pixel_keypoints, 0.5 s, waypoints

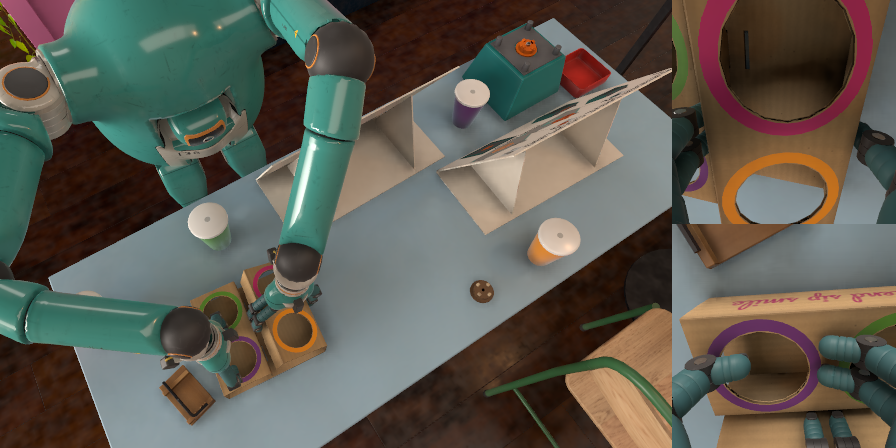R -204 249 873, 5 40 92, -43 -82 38, 46, tips 0 -32 130, 12 31 130, -12 31 131. L -103 172 908, -19 50 84, 88 -29 37, 98, tips 0 57 146, 12 -57 147, -12 -57 147. Base. Camera 1706, -1 -43 -90

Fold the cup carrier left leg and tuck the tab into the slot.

R375679512400720509387669511t500500500i500508506m500501500 L462588499475614501416642481t500504500i500496500m500496500 B500500500
